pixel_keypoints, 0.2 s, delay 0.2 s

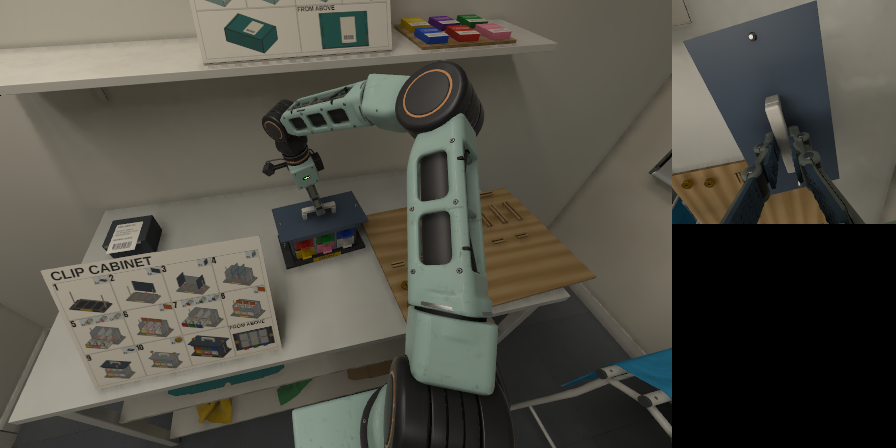R -51 -52 832, 22 60 77, -32 -70 64, 15. Base. Head -12 47. Camera 740, 0 -68 -73

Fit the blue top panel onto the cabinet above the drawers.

R469431508482479513481472502 B500500500
